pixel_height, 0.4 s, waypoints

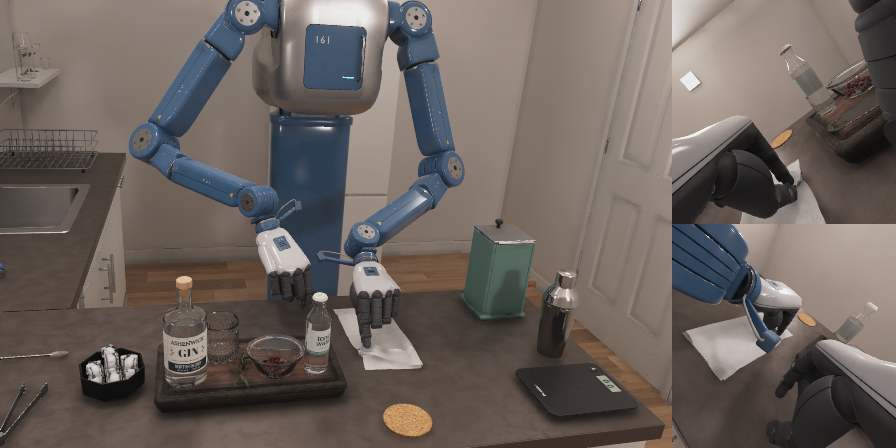R -55 745 1393, 11 99 6, 55 -1 -84, 18, tips 21 38 177, 30 94 178, 1 61 105, -15 57 94, -30 56 85. L 128 769 1258, 8 90 -43, -17 43 89, 0, tips 21 -55 177, 23 -74 179, 9 -64 89, -14 -61 79, -31 -59 72. Camera 797, 2 35 94, 100 -7 0

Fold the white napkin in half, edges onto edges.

R295299051500500500501t500500499i498500500m500501501r499500500l501500500 L366339026518500504500t501488496i502511497m500500500r499500500l501500501
